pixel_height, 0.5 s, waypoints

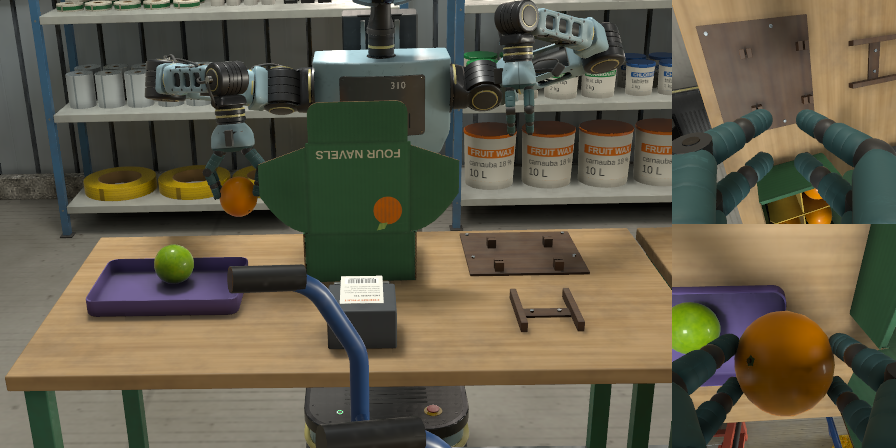R -215 608 1754, 5 98 -20, 100 -6 -2, 62, tips 19 -38 131, 19 39 131, -19 39 131, -19 -39 131. L 361 521 1838, 3 97 -24, -17 -23 -96, 16, tips 19 16 131, 19 -16 131, -19 -16 131, -19 16 131. Base. Camera 792, -1 36 93, 100 3 0

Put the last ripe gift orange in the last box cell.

R336172195514499495485t500512498i500480497m500480497r500519497 L520127271500500500501i500500500m500500500r500501500 B500500500
